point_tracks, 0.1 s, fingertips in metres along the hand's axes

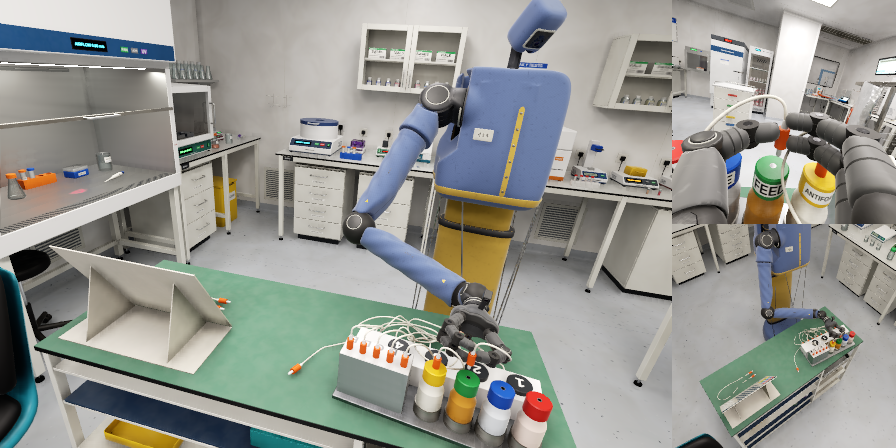R 282 272 740, -37 28 -89, -90 -33 27, 5, tips 0 -16 158, 15 11 159, -15 13 159. Base. Camera 718, 6 -92 -38
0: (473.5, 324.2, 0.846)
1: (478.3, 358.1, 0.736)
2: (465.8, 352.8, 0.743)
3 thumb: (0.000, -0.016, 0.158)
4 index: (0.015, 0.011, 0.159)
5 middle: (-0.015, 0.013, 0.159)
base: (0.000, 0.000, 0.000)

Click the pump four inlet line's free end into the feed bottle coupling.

0: (473.5, 324.9, 0.846)
1: (477.0, 357.9, 0.737)
2: (467.1, 353.8, 0.743)
3 thumb: (0.000, -0.002, 0.149)
4 index: (0.015, -0.001, 0.152)
5 middle: (-0.015, 0.001, 0.153)
